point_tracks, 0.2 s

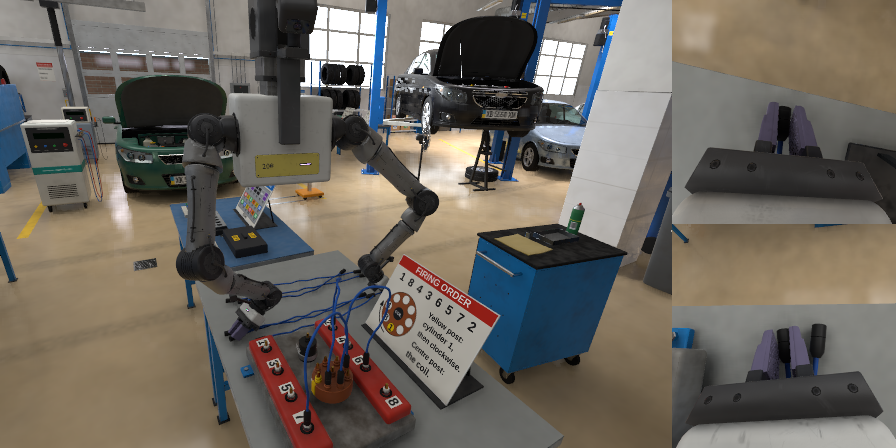R -347 380 1235, -62 76 -21, -62 -31 72, 16. L 212 279 1509, 47 65 59, 53 33 -78, 17. Base. Camera 849, 4 -93 -37
0: (257.9, 304.8, 1.261)
1: (237.1, 335.5, 1.222)
2: (232.7, 330.0, 1.248)
10: (373.4, 272.7, 1.438)
11: (387.7, 290.9, 1.495)
12: (382.2, 286.9, 1.523)
base: (0.000, 0.000, 0.000)

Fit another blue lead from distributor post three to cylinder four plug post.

0: (256.7, 305.7, 1.255)
1: (234.5, 335.0, 1.224)
2: (232.2, 331.9, 1.238)
10: (373.5, 272.7, 1.438)
11: (386.5, 290.0, 1.501)
12: (383.5, 287.7, 1.517)
